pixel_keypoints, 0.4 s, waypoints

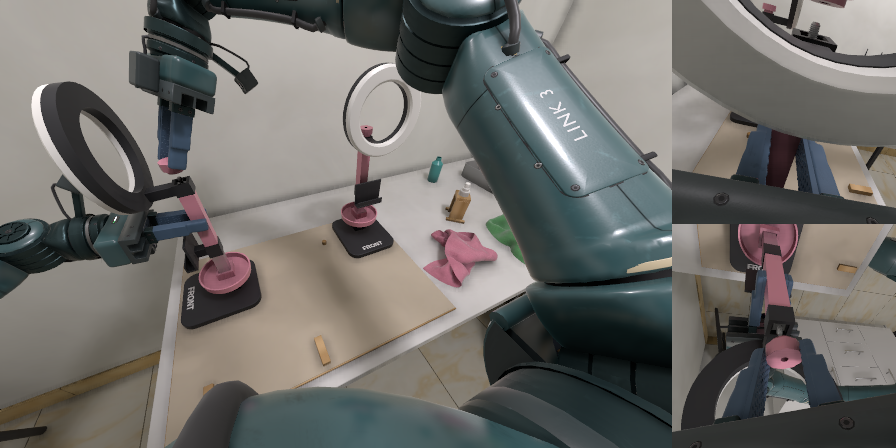R -236 -97 322, -30 90 31, 75 42 -50, 29. L -240 -7 394, 91 -18 38, 41 59 -70, 21. Base. Head -24 40. Camera 466, 0 -77 -64

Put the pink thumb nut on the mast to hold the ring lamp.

R347273526337405498342410543 L277513502364498518364488481 B499500500
